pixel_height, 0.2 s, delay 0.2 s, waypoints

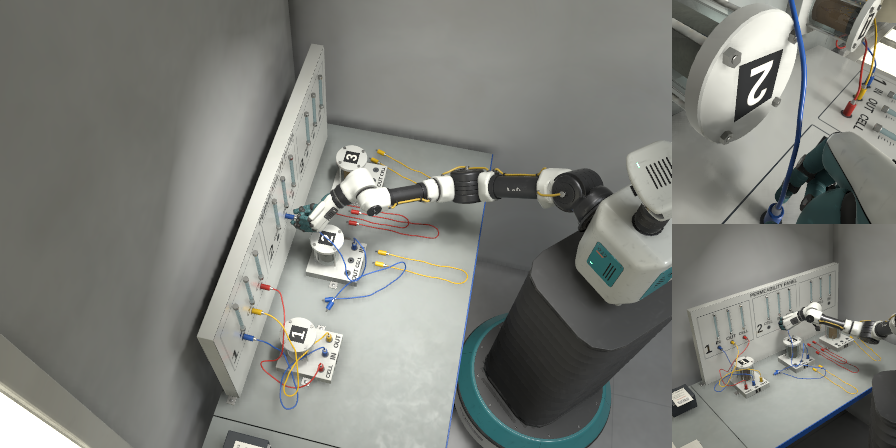R -136 1573 1014, -88 37 31, -21 28 -93, 8, tips 16 31 124, 16 64 125, 7 44 71, -10 40 62, -21 39 57. Base. Camera 1762, -1 85 53, 100 1 0

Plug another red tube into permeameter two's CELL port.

R309218200500500500507t499495500i499504500m500500503r500500504l500500502 B500500500
